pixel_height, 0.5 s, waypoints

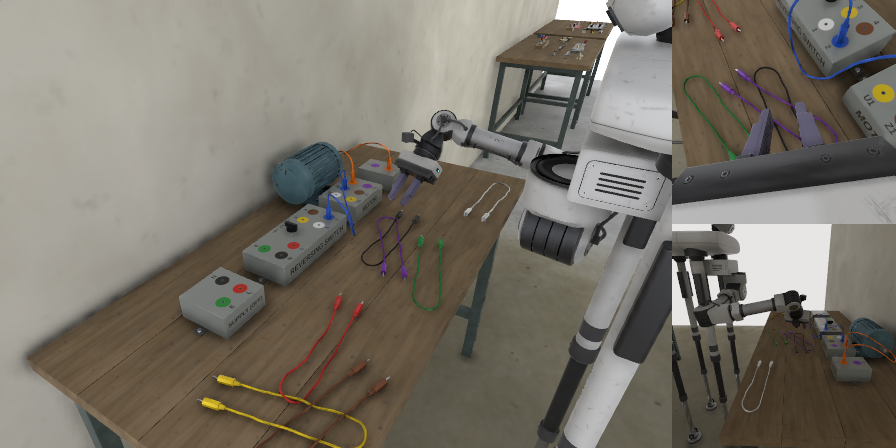R 163 536 1016, -53 70 -47, -68 -2 74, 30. Base. Camera 646, 0 52 86, 100 0 0

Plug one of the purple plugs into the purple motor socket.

R388237068501433499500
